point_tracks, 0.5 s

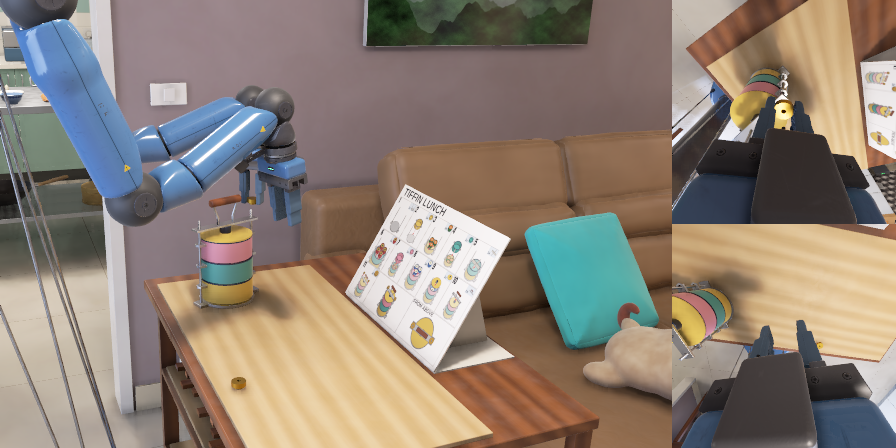R -98 -16 1545, 8 92 39, 68 24 -69, 35. L -194 -61 1799, -3 95 31, 97 10 -21, 25. Base. Camera 1539, 3 -95 -31
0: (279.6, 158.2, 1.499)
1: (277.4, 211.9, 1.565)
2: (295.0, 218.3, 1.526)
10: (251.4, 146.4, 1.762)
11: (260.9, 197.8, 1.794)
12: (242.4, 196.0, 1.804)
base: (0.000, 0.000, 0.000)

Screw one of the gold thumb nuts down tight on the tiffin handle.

0: (279.6, 158.1, 1.498)
1: (277.4, 211.9, 1.565)
2: (295.0, 218.2, 1.526)
10: (249.6, 150.7, 1.752)
11: (257.6, 202.2, 1.784)
12: (242.2, 200.6, 1.793)
